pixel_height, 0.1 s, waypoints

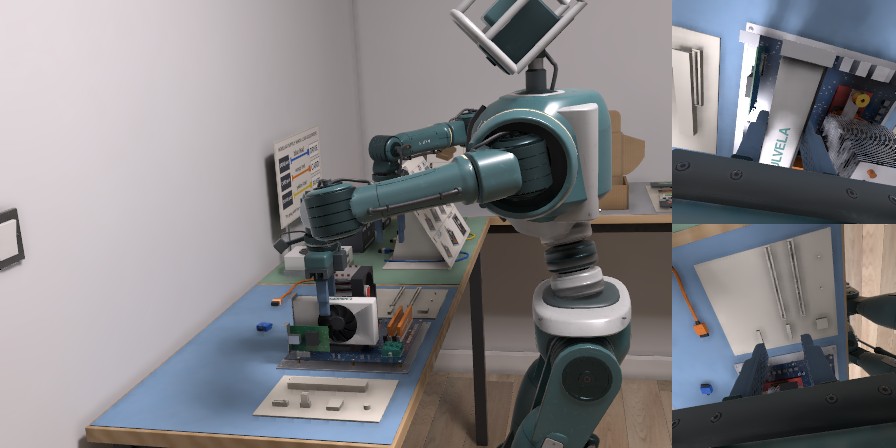R 92 470 1879, 0 100 0, 96 0 -27, 40. L -58 533 1597, 1 100 0, 26 0 96, 35. Base. Camera 638, -2 22 97, 100 8 0

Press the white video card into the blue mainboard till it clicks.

R390236168 L328311093501500501488 B500500500
